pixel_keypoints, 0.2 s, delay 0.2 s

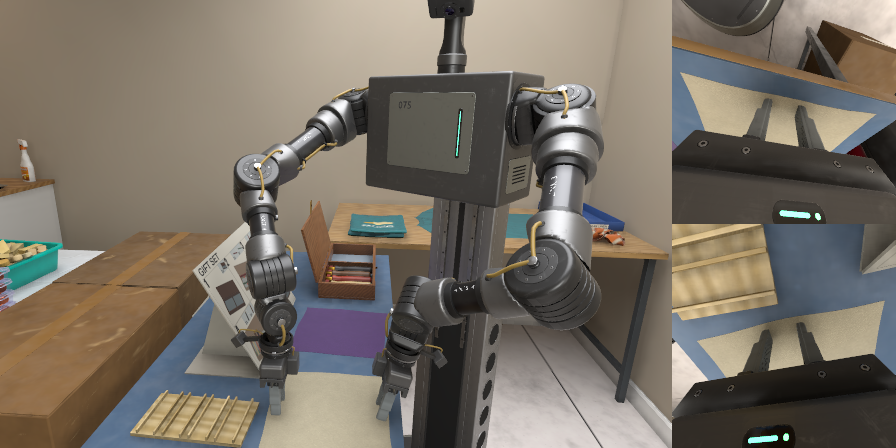R -122 375 911, -1 96 27, 7 -27 96, 35. L 96 380 896, -26 93 28, -7 27 -96, 33. Base. Camera 622, 1 -96 -27

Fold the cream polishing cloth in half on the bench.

R440689501439775506444754495 L562699500545783506544762495
